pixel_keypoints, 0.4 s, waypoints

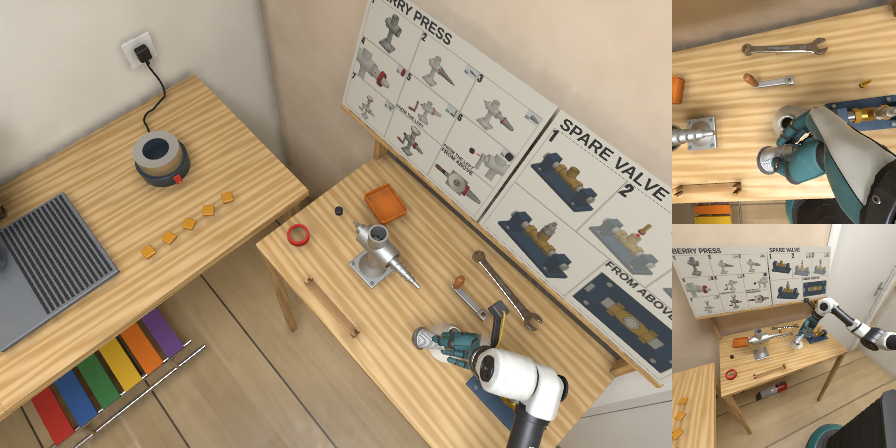R 225 242 991, -68 1 73, 73 8 68, 18, tips 16 31 124, 21 61 124, 3 67 126, -13 59 122, -28 61 109. Base. Camera 1968, 0 -46 -89

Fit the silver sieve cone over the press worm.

R657683519603644513607646504t500517494i500493498m501489496r500500500l501500500 B500500500
